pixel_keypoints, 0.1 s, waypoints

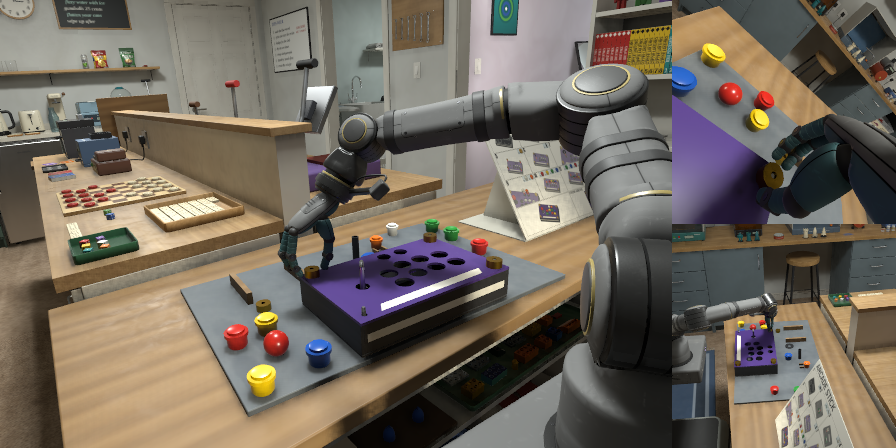R -40 67 683, 7 94 32, -94 17 -29, 30, tips 13 18 104, 21 61 106, 5 60 105. Base. Camera 358, -6 -95 -31

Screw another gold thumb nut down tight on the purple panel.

R468454502487554516461572485t500500500i500500500m500500500 B500500500
